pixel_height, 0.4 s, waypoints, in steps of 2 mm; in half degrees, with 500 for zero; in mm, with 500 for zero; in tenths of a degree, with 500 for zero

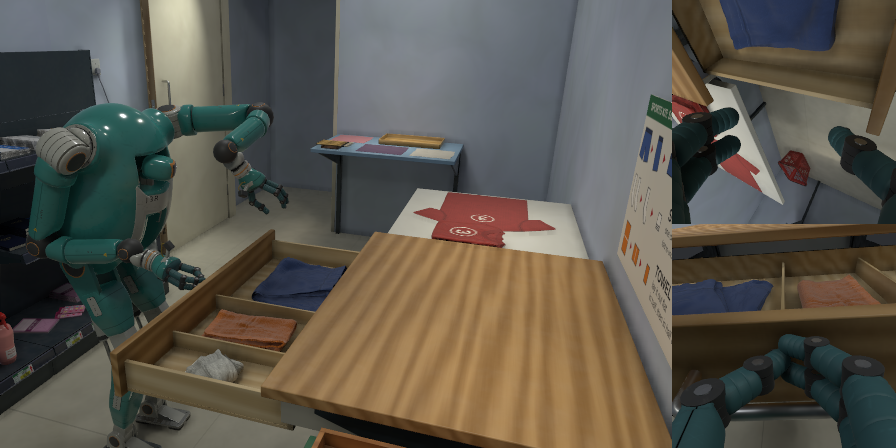R -361 666 1388, 92 27 -27, -29 1 -96, 0, tips 0 -4 144, 12 4 146, -12 4 146. L -183 522 1662, 60 77 19, -75 48 45, 66, tips 0 42 145, 12 -41 147, -12 -41 147. Base. Camera 1476, 1 33 94, 100 -3 0

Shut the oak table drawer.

R202281405t500500499i500499500m500499500 L273205477500500500501t500500500i500500499m500500499 B500501500
